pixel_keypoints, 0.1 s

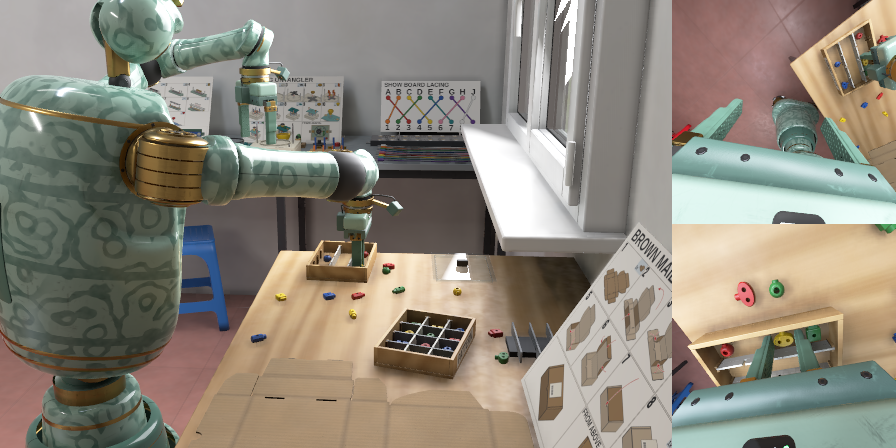R 49 86 1629, 1 96 28, -16 28 -95, 29. L -178 -202 1684, 1 96 29, 57 23 -79, 110. Base. Camera 574, -1 -96 -29

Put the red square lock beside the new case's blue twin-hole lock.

R521476499523548499520559499 L419287500
